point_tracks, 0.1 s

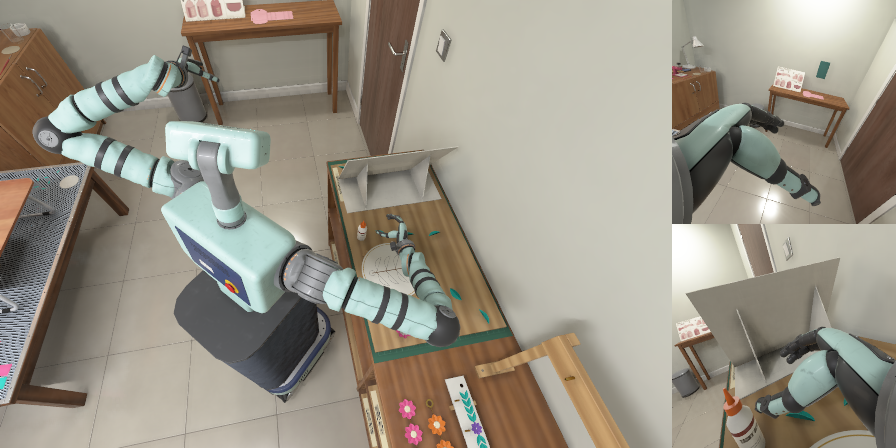R 175 2 1123, -70 -27 66, 58 -75 31, 60, tips 13 3 104, 18 76 106, 3 76 105. L -385 -454 925, 60 -14 79, 67 63 -40, 81, tips 13 10 103, 18 -89 104, 3 -89 105. Base. Camera 1065, 1 -55 -83
0: (411.8, 233.0, 1.043)
1: (377.3, 231.9, 1.110)
2: (389.0, 215.3, 1.135)
3: (0.013, 0.003, 0.104)
4: (0.018, 0.076, 0.106)
5: (0.003, 0.076, 0.105)
10: (165.0, 60.0, 0.830)
11: (215.1, 78.6, 0.905)
12: (198.2, 64.1, 0.945)
13: (0.013, 0.010, 0.103)
14: (0.018, -0.089, 0.104)
15: (0.003, -0.089, 0.105)
base: (0.000, 0.000, 0.000)

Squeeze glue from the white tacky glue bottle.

0: (406.8, 239.3, 1.058)
1: (372.4, 239.3, 1.120)
2: (383.6, 223.7, 1.153)
4: (0.018, 0.075, 0.106)
10: (165.0, 60.0, 0.831)
11: (215.0, 78.5, 0.905)
12: (198.1, 64.1, 0.945)
